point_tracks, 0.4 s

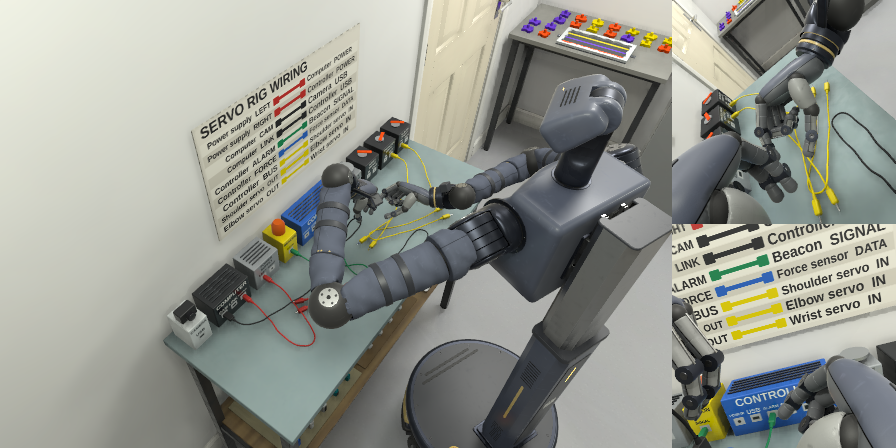R 138 -44 1438, -79 60 15, -52 -77 37, 18, tips 15 23 124, 15 70 125, 6 43 74, -10 40 66, -21 38 59. L 76 -27 1358, 0 69 73, -59 59 -55, 28, tips 15 -25 124, 24 -68 125, 6 -68 125, -10 -40 66, -22 -39 60. Base. Camera 1172, 0 -68 -73
0: (416.5, 182.4, 1.420)
1: (386.4, 212.8, 1.431)
2: (379.0, 202.7, 1.445)
3: (0.015, 0.023, 0.124)
4: (0.015, 0.070, 0.125)
5: (0.006, 0.043, 0.074)
6: (-0.010, 0.040, 0.066)
7: (-0.021, 0.038, 0.059)
10: (365.1, 180.1, 1.270)
11: (358.2, 218.2, 1.344)
12: (367.9, 208.1, 1.371)
13: (0.015, -0.025, 0.124)
14: (0.024, -0.068, 0.125)
15: (0.006, -0.068, 0.125)
16: (-0.010, -0.040, 0.066)
17: (-0.022, -0.039, 0.060)
base: (0.000, 0.000, 0.000)

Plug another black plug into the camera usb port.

0: (396.1, 198.4, 1.412)
1: (365.7, 228.7, 1.420)
2: (359.1, 218.8, 1.439)
3: (0.015, 0.024, 0.124)
5: (0.006, 0.044, 0.074)
10: (365.1, 180.0, 1.270)
11: (358.2, 218.1, 1.344)
12: (368.0, 207.9, 1.371)
13: (0.015, -0.026, 0.124)
14: (0.024, -0.069, 0.125)
15: (0.006, -0.069, 0.125)
16: (-0.010, -0.041, 0.066)
17: (-0.021, -0.040, 0.059)
